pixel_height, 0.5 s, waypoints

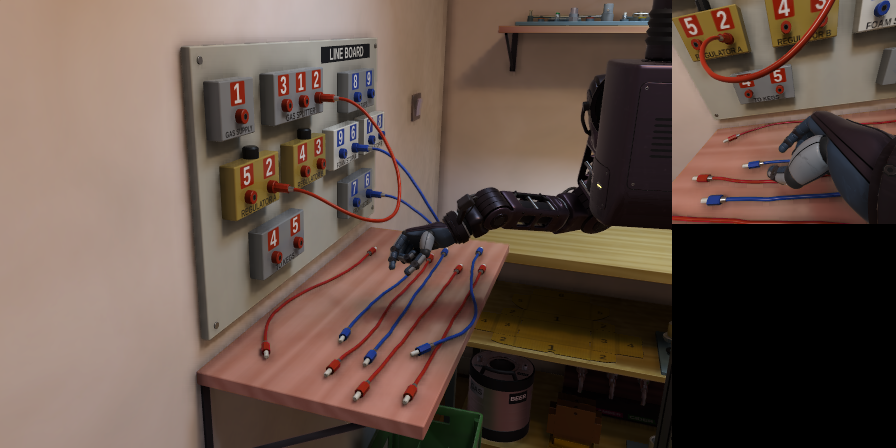R 121 427 1092, -52 64 -56, -76 -3 65, 12, tips 12 22 105, 13 56 105, 6 36 62, -8 34 55, -18 33 50. Base. Camera 547, 0 30 95, 100 0 0

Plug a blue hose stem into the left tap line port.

R376334039532462476501t500500500i500501500r500500500l500500500 B500500500
